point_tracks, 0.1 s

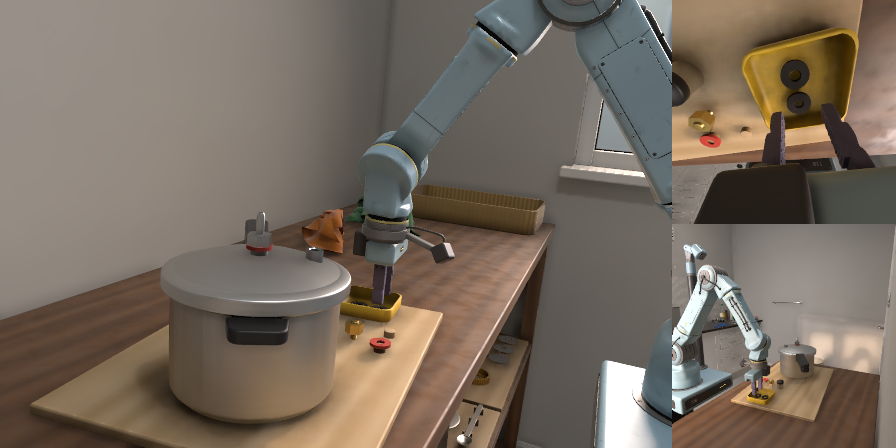R 64 106 901, -9 97 22, 31 -18 93, 38. Camera 335, 8 -97 -21
0: (386.2, 215.8, 0.875)
1: (373.0, 299.6, 0.874)
2: (382.5, 288.4, 0.928)

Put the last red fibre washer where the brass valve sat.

0: (387.0, 210.6, 0.854)
1: (373.5, 296.5, 0.853)
2: (383.2, 285.2, 0.907)
